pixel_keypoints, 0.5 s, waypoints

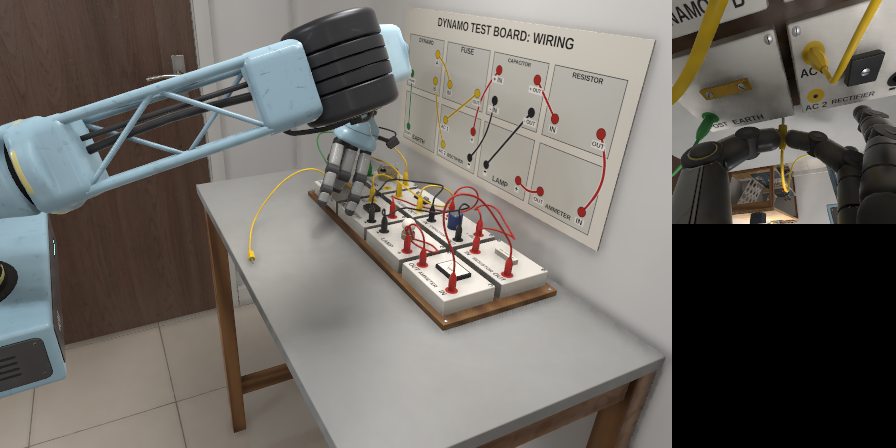R -10 -80 1110, -37 88 31, 15 38 -91, 4, tips 0 -16 158, 30 94 177, 0 11 161, -30 94 177. Camera 503, 0 -89 -46

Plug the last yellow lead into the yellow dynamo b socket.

R518359495498434493499437498t500505497i500500500m500493496r500500499
